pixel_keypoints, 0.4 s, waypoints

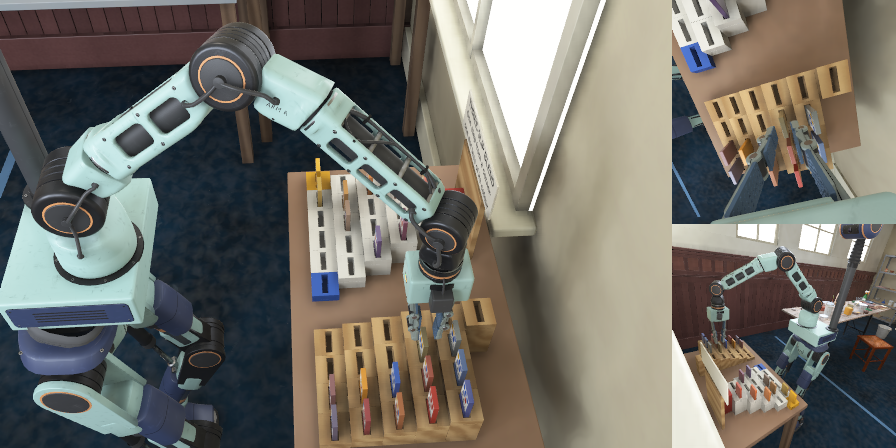R 153 174 1153, 0 63 78, 100 -5 4, 26. Base. Camera 1153, 0 -63 -78

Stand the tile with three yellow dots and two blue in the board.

R594613530574670527600668527 B500500500
